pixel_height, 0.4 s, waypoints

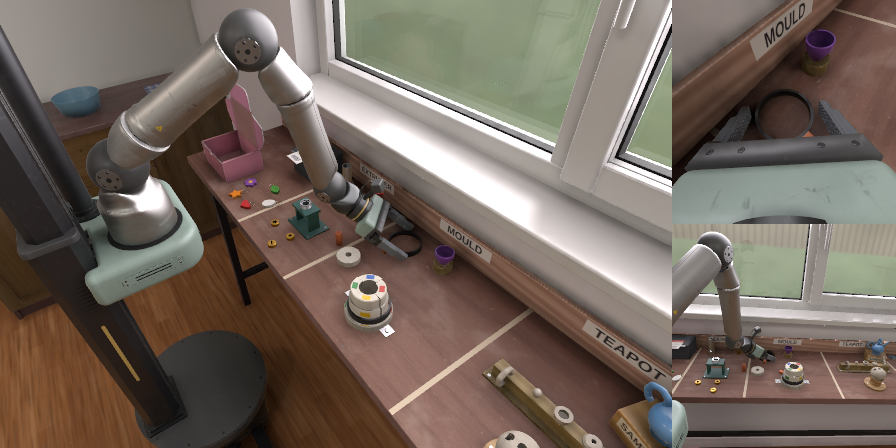R 130 672 747, 78 59 -22, -27 0 -96, 98. Base. Camera 689, -3 63 77, 100 5 0

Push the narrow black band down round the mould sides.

R404239017500500500454 B500500500
